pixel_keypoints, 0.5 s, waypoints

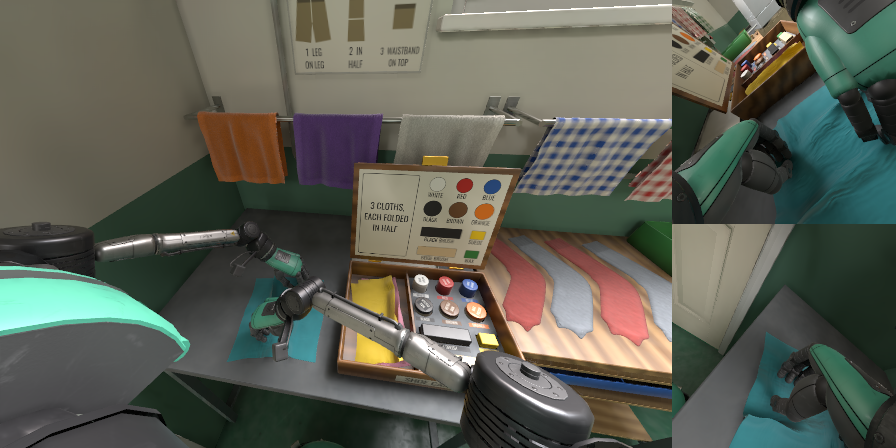R -161 288 568, 1 78 63, -98 -11 16, 27, tips 15 26 125, 21 68 126, 4 68 125, -13 69 122, -28 71 109. L -132 194 690, 4 79 62, -99 -4 11, 4, tips 16 -42 120, 21 -60 124, 4 -64 124, -12 -64 121, -28 -67 109. Base. Head 26 35. Camera 593, -2 -79 -62

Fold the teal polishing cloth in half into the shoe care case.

R434626470453668474428660476t500491500i500509500m500509500r500508500l500509500 L456546486451586490470589485t499525504i500483501m500487501r500487500l500488500 B500500500
